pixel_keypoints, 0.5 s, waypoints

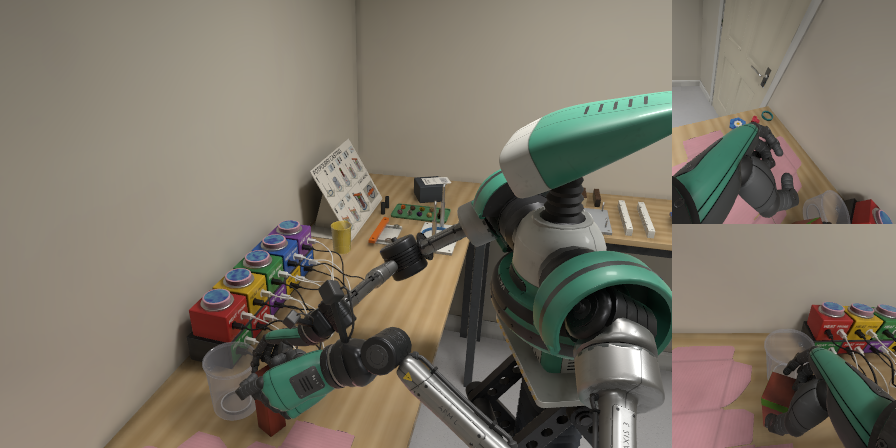R -146 323 1094, -33 94 7, -71 -30 64, 41, tips 15 8 125, 15 85 125, 7 44 75, -10 40 66, -21 39 60. L -112 224 798, -48 12 87, 75 -46 48, 15, tips 17 -26 106, 17 -68 107, 6 -44 74, -10 -40 66, -21 -39 60. Base. Camera 895, -4 -90 -43

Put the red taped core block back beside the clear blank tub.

R449649501438738503422719499t500504500i500494500m500500500r500500500l500500500 L458732500434707499418725501t500500500i500500500m500500499r500500500l500500500 B500500500
